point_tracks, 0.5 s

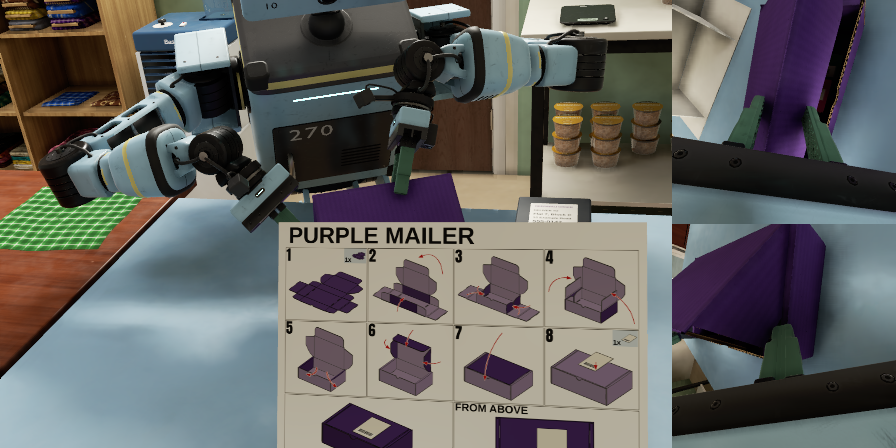R -48 27 1259, 71 71 1, -70 70 -10, 0. L 101 -56 1242, -17 98 -13, -7 12 99, 43. Base. Camera 695, -10 -88 -47
0: (253.5, 187.3, 1.258)
1: (310.0, 235.2, 1.260)
2: (301.4, 243.8, 1.258)
10: (409.4, 116.5, 1.257)
11: (394.9, 191.3, 1.273)
12: (400.9, 185.0, 1.211)
base: (0.000, 0.000, 0.000)

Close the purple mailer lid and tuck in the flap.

0: (256.0, 193.5, 1.261)
1: (311.6, 242.1, 1.265)
2: (302.8, 250.6, 1.263)
10: (406.9, 140.5, 1.311)
11: (396.3, 211.6, 1.294)
12: (400.0, 198.0, 1.241)
